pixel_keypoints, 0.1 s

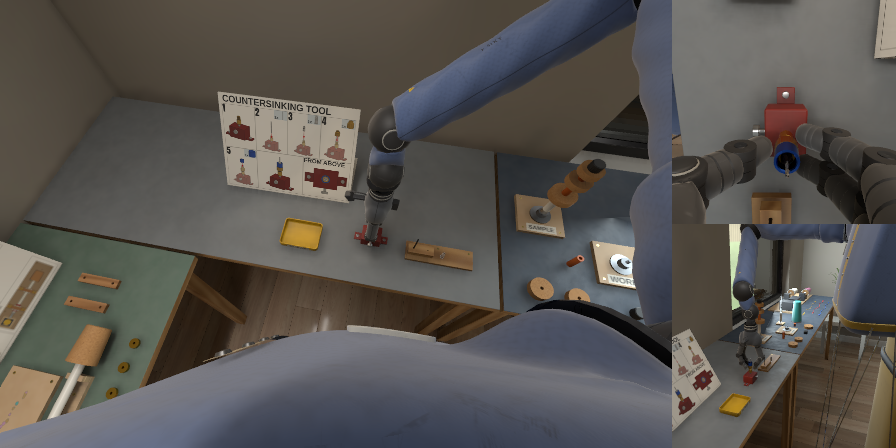R 107 5 921, 0 46 89, 25 -86 44, 20, tips 0 -22 177, 15 20 178, -15 21 178. Camera 914, 0 -46 -89

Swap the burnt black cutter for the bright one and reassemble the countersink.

R541470500534512499538491502t500499500i500501500m500500500
